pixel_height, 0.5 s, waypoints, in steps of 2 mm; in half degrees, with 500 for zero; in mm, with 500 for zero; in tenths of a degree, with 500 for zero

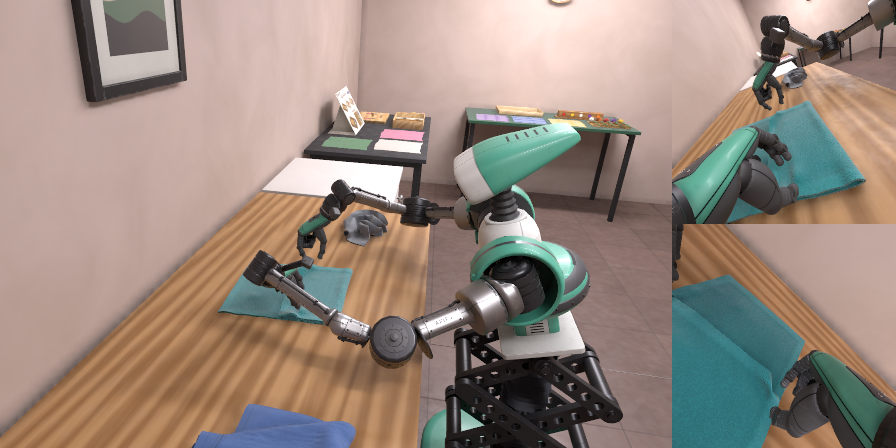R -49 681 1365, 9 100 -1, -99 9 7, 17, tips 15 24 124, 15 70 125, 7 44 74, -10 40 66, -21 40 59. L -76 680 1112, 31 93 18, 0 19 -98, 32, tips 15 -23 124, 24 -71 126, 7 -70 125, -10 -40 66, -21 -39 60. Base. Camera 1540, 1 39 92, 100 -3 0

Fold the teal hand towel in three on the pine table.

R303247440500500505501t500500500i500500500m500500499r500500500l500500499 L287289442490460513501t500500500i500500500m500500500r500500500l501500500 B500500500
